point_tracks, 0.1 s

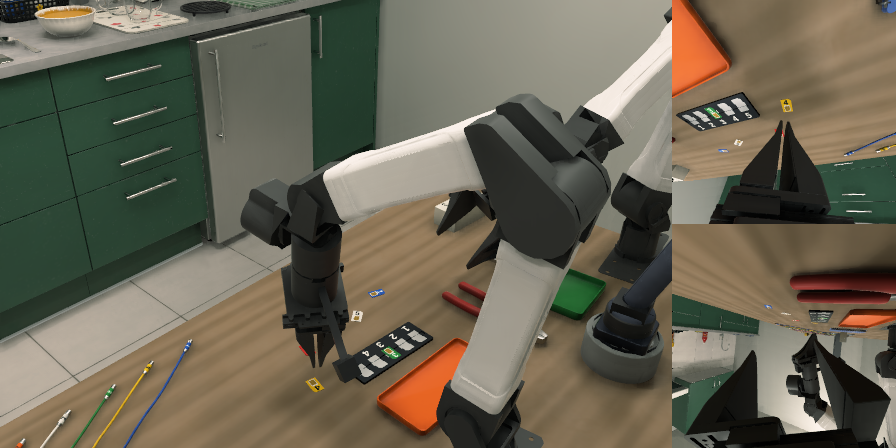R 189 34 1032, -82 57 -5, 49 65 -57, 75. L -25 174 855, -5 69 73, -99 8 -14, 6. Camera 630, 0 -87 -50
0: (518.6, 200.9, 1.038)
1: (438.8, 225.0, 1.059)
2: (475.4, 266.1, 1.004)
10: (319.1, 302.4, 0.768)
11: (306.1, 359.1, 0.854)
12: (325.7, 357.0, 0.857)

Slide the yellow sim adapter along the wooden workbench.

0: (518.6, 200.9, 1.038)
1: (438.8, 225.0, 1.059)
2: (475.4, 266.0, 1.004)
10: (318.5, 303.1, 0.769)
11: (305.3, 359.5, 0.855)
12: (324.9, 357.4, 0.859)
